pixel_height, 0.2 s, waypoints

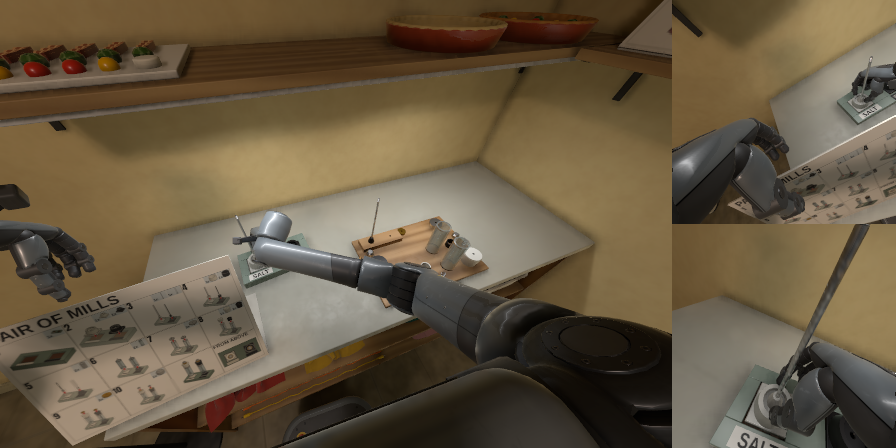R -260 606 432, -27 94 -19, -38 8 92, 16, tips 16 24 123, 26 69 125, 6 44 75, -13 40 67. L -448 340 190, 18 94 -30, 50 -35 -79, 59, tips 17 -9 124, 27 -85 125, 6 -85 125, -16 -85 121. Base. Head -16 47. Camera 677, 0 73 68, 100 0 0

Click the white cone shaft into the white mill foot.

R256253071500500500499t501499500i501500500m500500499r500501500 L070278337500500500501t500500500i500500500m500500500r500500500 B500500500
